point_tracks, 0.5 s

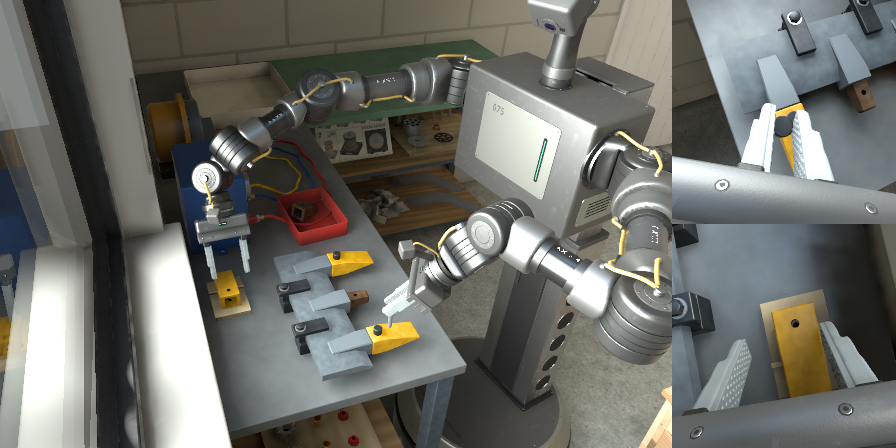R -234 102 1277, 15 98 14, -94 19 -27, 62. L 104 154 1093, -62 55 57, 21 -57 79, 16. Base. Camera 934, 2 -80 -59
0: (219.5, 215.8, 1.260)
1: (247.5, 265.1, 1.288)
2: (210.8, 272.8, 1.266)
10: (435.6, 272.7, 1.025)
11: (391.5, 297.8, 1.107)
12: (388.8, 310.9, 1.078)
base: (0.000, 0.000, 0.000)

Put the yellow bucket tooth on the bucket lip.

0: (215.2, 218.7, 1.263)
1: (243.1, 267.9, 1.292)
2: (206.5, 275.5, 1.269)
10: (435.8, 272.2, 1.025)
11: (391.1, 300.0, 1.101)
12: (389.5, 307.6, 1.085)
